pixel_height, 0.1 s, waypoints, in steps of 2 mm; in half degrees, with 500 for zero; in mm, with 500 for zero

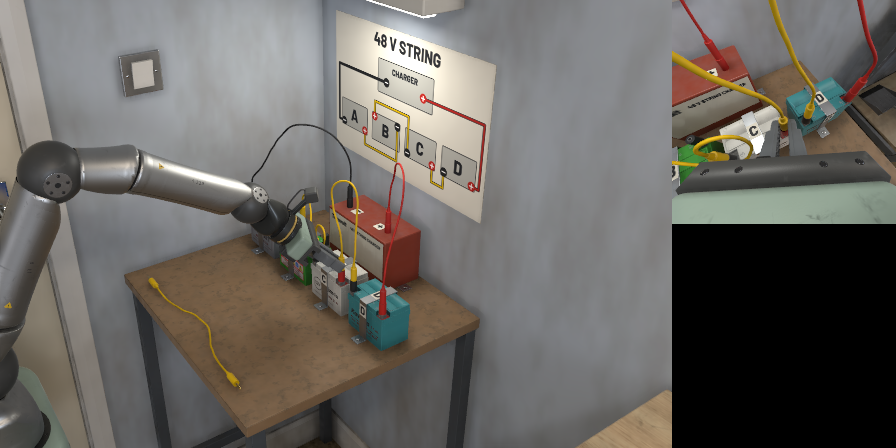R -3 796 1258, 73 68 12, 17 -1 -98, 11. Camera 1722, 0 49 87, 100 1 0

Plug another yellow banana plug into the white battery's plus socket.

R336268456500500503489
